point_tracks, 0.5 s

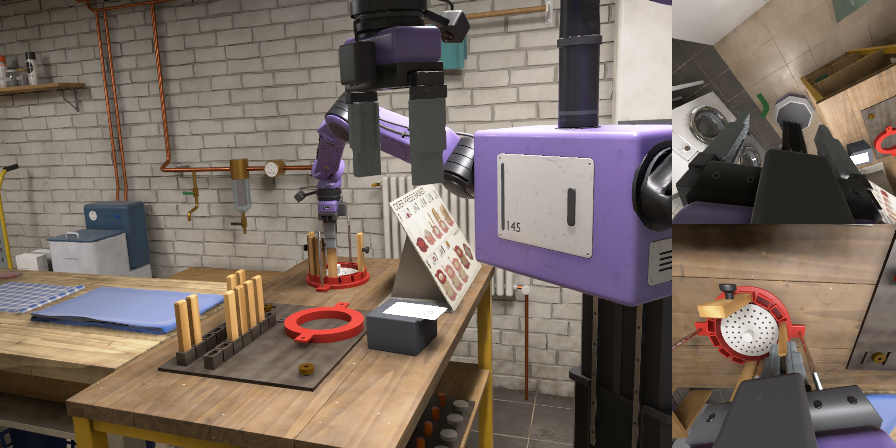R -13 53 1685, 4 98 18, -16 19 -97, 11. L 56 -54 577, 6 98 19, -46 -14 88, 94. Base. Camera 494, -6 -98 -19
0: (328.4, 199.5, 1.663)
1: (331.3, 241.1, 1.700)
2: (329.4, 243.5, 1.670)
10: (388.7, 35.2, 0.554)
11: (363.7, 163.1, 0.626)
12: (429.7, 170.1, 0.527)
base: (0.000, 0.000, 0.000)

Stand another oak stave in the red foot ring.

0: (328.3, 199.6, 1.663)
1: (331.9, 240.3, 1.710)
2: (328.7, 244.4, 1.660)
10: (389.0, 35.2, 0.554)
11: (363.9, 163.1, 0.626)
12: (429.9, 170.1, 0.527)
